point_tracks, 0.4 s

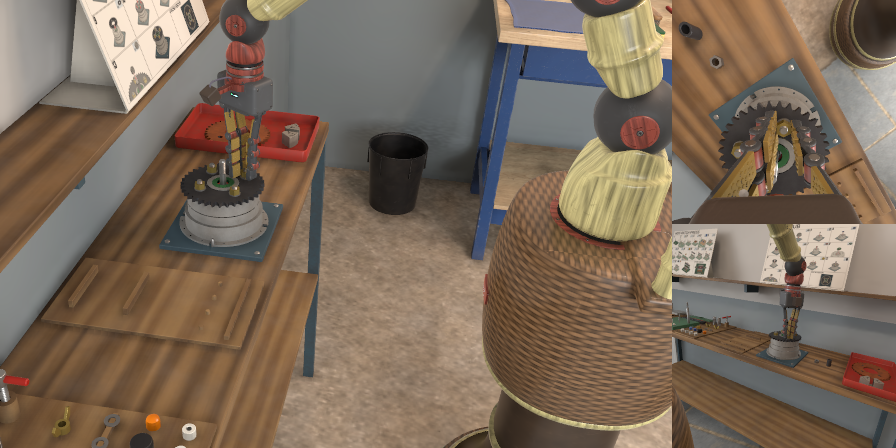R -167 -105 1401, -6 84 54, 78 37 -49, 16. Base. Camera 800, 6 -84 -54
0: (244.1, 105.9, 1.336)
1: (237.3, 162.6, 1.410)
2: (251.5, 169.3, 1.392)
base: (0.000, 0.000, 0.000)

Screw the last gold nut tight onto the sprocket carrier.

0: (243.1, 105.7, 1.335)
1: (231.3, 162.8, 1.407)
2: (256.3, 168.8, 1.393)
